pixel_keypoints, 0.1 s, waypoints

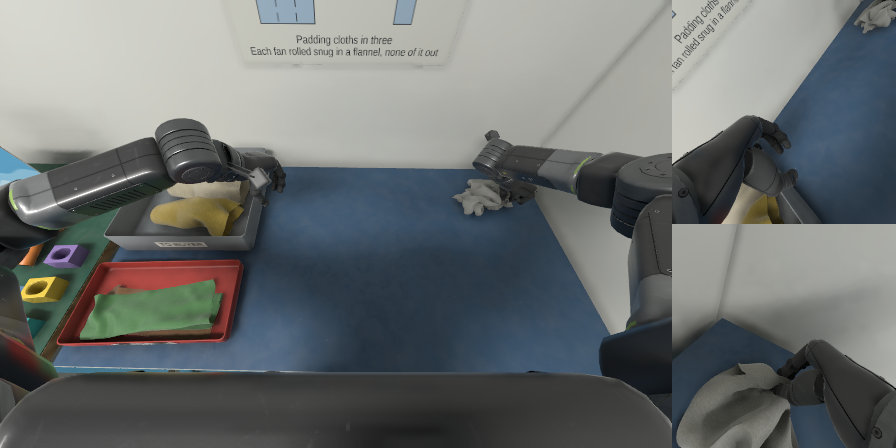R 526 -83 727, 20 45 87, 97 2 -23, 0, tips 15 38 126, 24 51 126, 7 52 126, -10 43 56, -22 42 51. L -151 -70 553, 0 55 84, -43 76 -49, 31, tips 15 -24 124, 24 -70 125, 6 -70 125, -10 -40 66, -21 -39 59. Base. Head 0 55. Camera 1378, 0 -54 -84

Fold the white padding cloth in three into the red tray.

R691416470667455475675455474t506543476i494479490m497479487r500500500l500499501 L420393499427468496441442502t500501500i500499500m500499500r500500499l500500500 B500500500 E500499
